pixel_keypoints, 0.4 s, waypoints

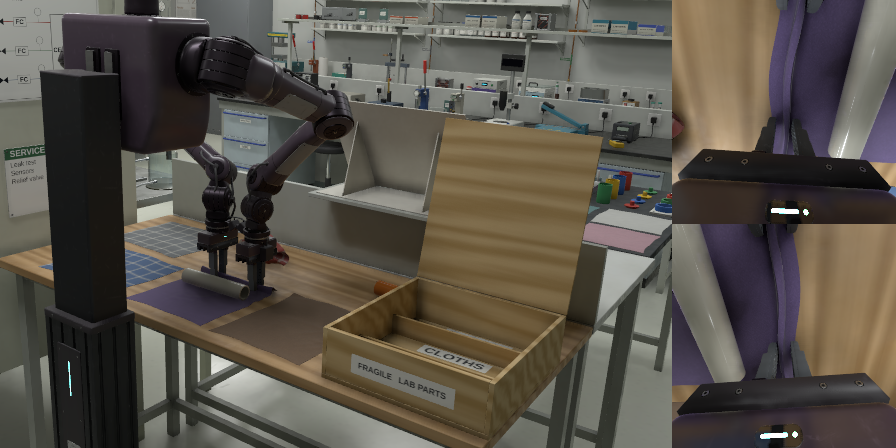R -209 159 1880, -4 96 28, 58 -20 79, 18. L -322 131 1958, -4 96 28, -58 20 -79, 22. Base. Camera 1544, 4 -96 -28

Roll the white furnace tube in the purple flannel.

R419526498415592499423588496 L381508498377574501385569496 B500500500
